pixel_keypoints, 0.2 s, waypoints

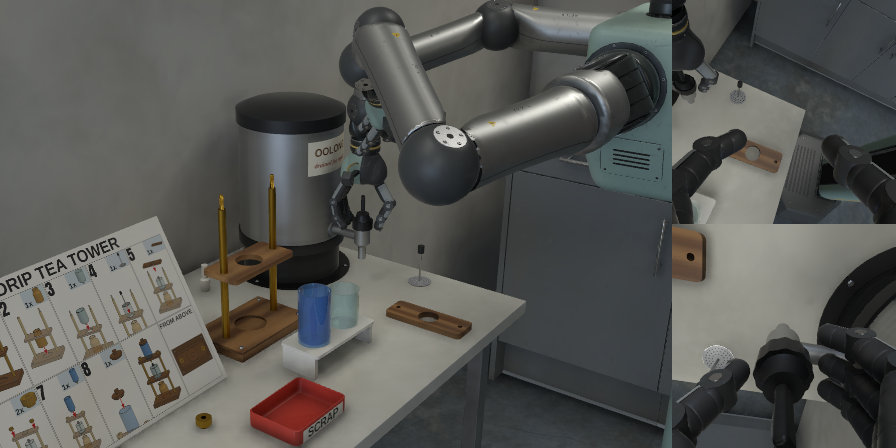R 54 -7 1857, -3 93 37, -94 -15 31, 49, tips 0 -34 145, 23 32 147, 0 33 147, -23 32 147. L 137 -153 1571, 40 37 84, 91 -8 -40, 54, tips 0 37 145, 23 -99 132, 0 -35 147, -23 -99 132. Base. Camera 1594, 1 -93 -37

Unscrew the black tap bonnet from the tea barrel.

R527410500537500496514487506t500500500i500500500m500499500r500500500 L553316500599362499557371501t500500500i500496496m500500500r500496496 B500500500
